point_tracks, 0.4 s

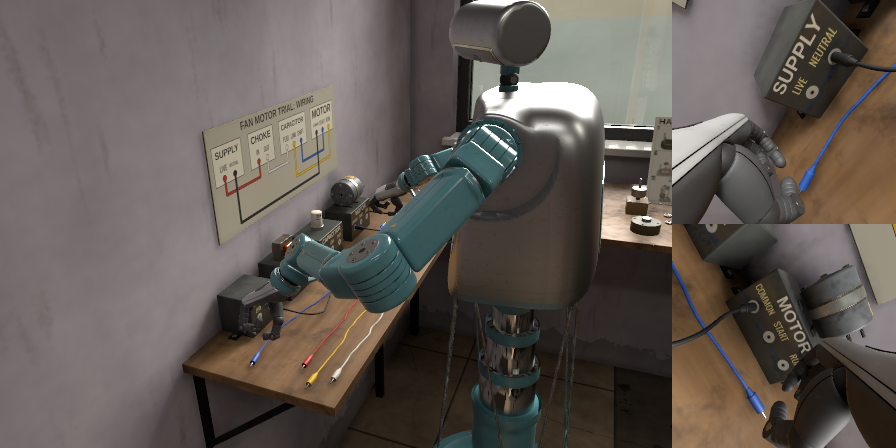R 159 -30 1749, 2 72 69, -95 -19 23, 7, tips 18 31 107, 18 63 108, 7 43 74. L -162 245 1133, -8 99 7, 92 10 -38, 7, tips 18 -31 106, 18 -63 108, 6 -44 74. Base. Camera 699, -5 -92 -38
0: (385.7, 185.2, 1.666)
1: (388.2, 214.6, 1.746)
2: (380.2, 213.0, 1.753)
3: (0.018, 0.031, 0.107)
4: (0.018, 0.063, 0.108)
5: (0.007, 0.043, 0.074)
10: (261.5, 283.4, 1.124)
11: (263.1, 341.1, 1.127)
12: (252.0, 338.7, 1.138)
13: (0.018, -0.031, 0.106)
14: (0.018, -0.063, 0.108)
15: (0.006, -0.044, 0.074)
base: (0.000, 0.000, 0.000)

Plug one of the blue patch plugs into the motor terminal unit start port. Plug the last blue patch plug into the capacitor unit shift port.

0: (385.2, 189.8, 1.676)
1: (388.1, 218.6, 1.756)
2: (380.2, 216.8, 1.764)
3: (0.017, 0.031, 0.106)
4: (0.018, 0.062, 0.108)
5: (0.007, 0.043, 0.075)
10: (258.6, 291.3, 1.126)
11: (261.6, 348.8, 1.130)
12: (250.0, 346.8, 1.138)
13: (0.018, -0.032, 0.106)
15: (0.006, -0.043, 0.074)
